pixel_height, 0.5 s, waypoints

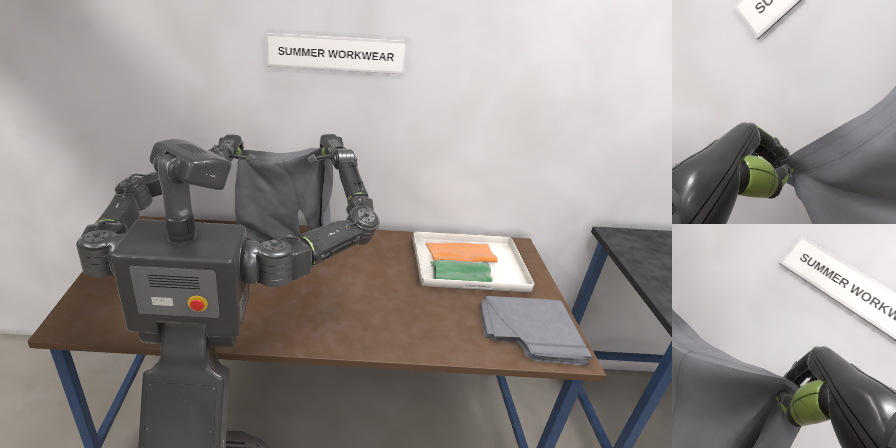R -14 734 1707, -19 71 67, -20 -70 69, 0, tips 15 46 120, 16 61 125, 3 58 124, -13 54 121, -28 56 109. L -329 759 1728, 5 72 69, -3 70 -72, 0, tips 20 -50 120, 22 -60 127, 4 -50 123, -12 -50 121, -27 -52 110. Base. Camera 1154, 2 52 85, 100 -5 0

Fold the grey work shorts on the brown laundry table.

R312158401497500500500t505527484i503477491m501492496r500500500l500501500 L229158376496500501500t501473483i498527488m500504498r500500500l500500500 B500500500
